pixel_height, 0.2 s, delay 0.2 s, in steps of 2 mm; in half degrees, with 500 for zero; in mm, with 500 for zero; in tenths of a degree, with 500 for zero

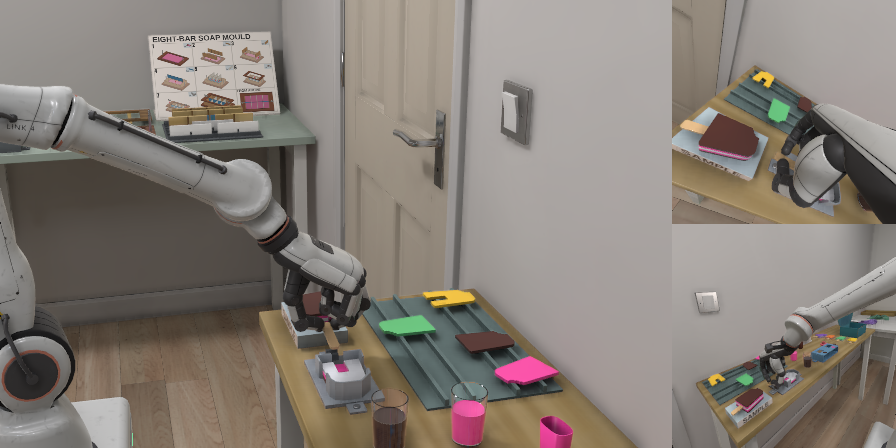R -15 623 1265, -1 100 7, 99 0 17, 1, tips 24 51 154, 26 81 157, 9 64 89, -15 61 79, -31 60 72. Base. Camera 1538, 0 33 95, 100 0 0

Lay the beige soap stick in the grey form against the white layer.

R328335454501500499499t501506497i501494497m500499501r500500500l501500500
